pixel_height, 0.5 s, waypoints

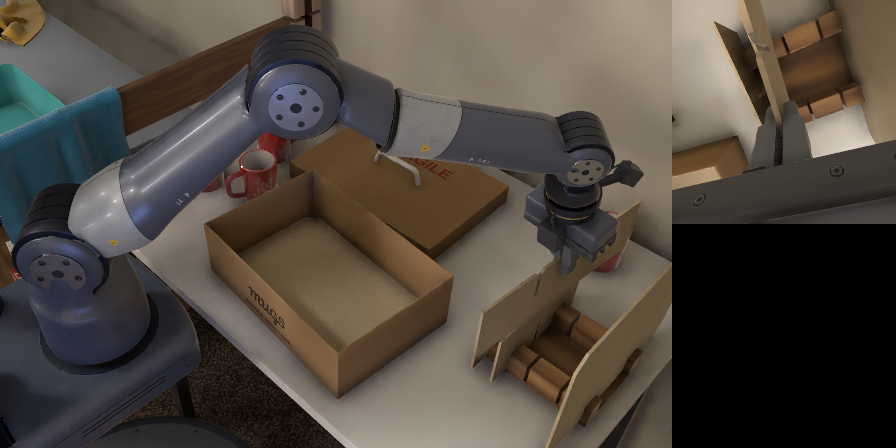R 320 712 692, 17 98 13, 62 -1 -78, 3. Base. Camera 914, 0 68 74, 100 0 0

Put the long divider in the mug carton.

R465231217501569499497 B500500500
